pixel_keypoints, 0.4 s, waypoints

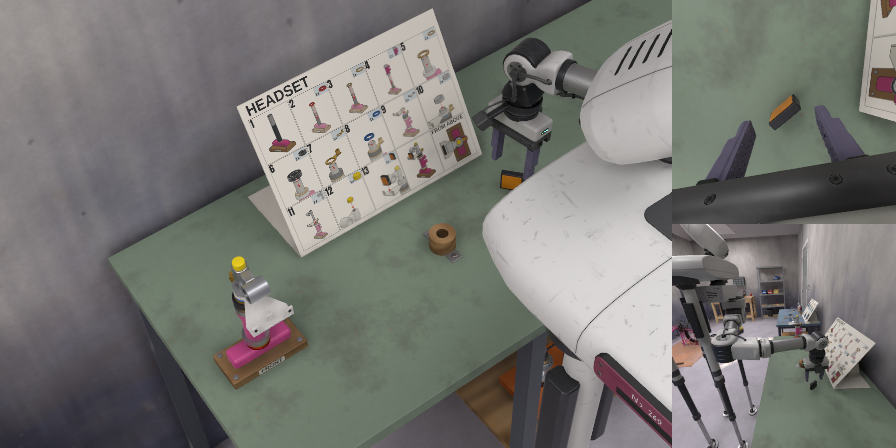R 324 -113 1842, 1 71 71, -68 -51 52, 64. Base. Camera 1398, -9 -66 -75

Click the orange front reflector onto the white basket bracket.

R678336500697414508653402496 B500500500
